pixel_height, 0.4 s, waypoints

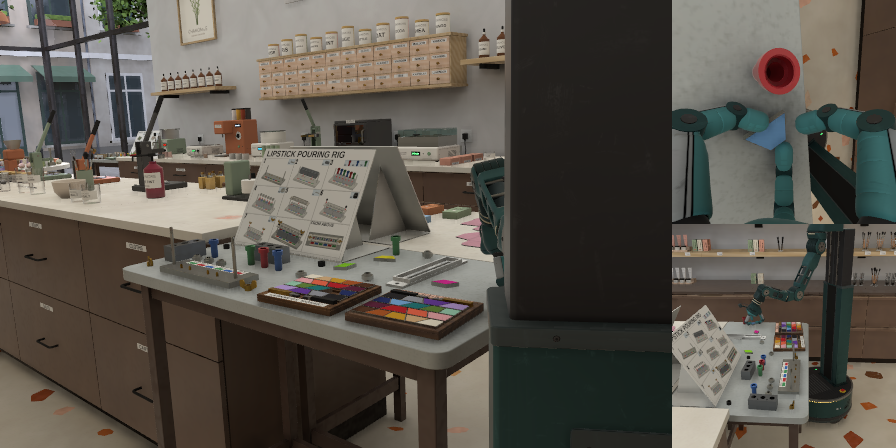R 361 353 1145, 42 90 -12, 19 -21 -96, 29, tips 0 -25 137, 18 11 136, -20 11 137. Base. Camera 362, -1 18 98, 100 5 0

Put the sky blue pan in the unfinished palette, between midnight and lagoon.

R523277028500492500480t500508496i492496495m509495495 B500500500
